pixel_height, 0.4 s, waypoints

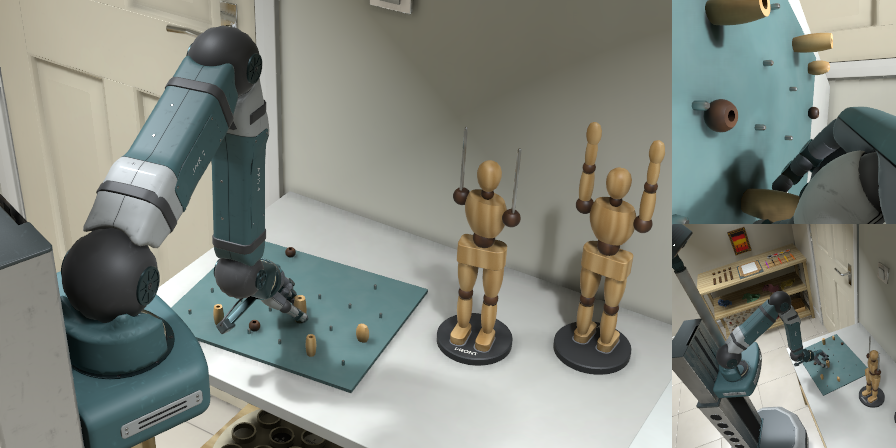R -62 1158 1545, 60 78 17, -28 0 96, 14, tips 15 25 124, 15 66 125, 7 43 74. Camera 1194, 0 54 84, 100 0 0

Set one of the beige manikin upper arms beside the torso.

R296307035500500500493t500504500i500495500m500500500
